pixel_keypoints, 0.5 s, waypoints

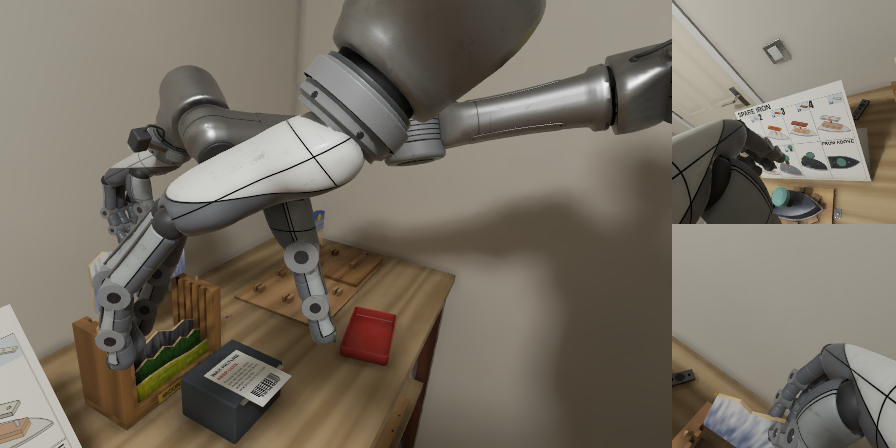R -311 18 617, -9 95 29, -91 -20 37, 0, tips 18 46 133, 26 61 133, 6 61 131, -11 66 131. L -69 67 274, -9 93 35, 98 2 20, 104, tips 9 10 133, 25 -112 135, 6 -113 135, -11 -113 131. Base. Camera 534, 9 -93 -35

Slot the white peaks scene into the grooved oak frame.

R294412508304530506293525508t502511495i498495498m500495498r500501500 L398383500487642500300650500 B500500500
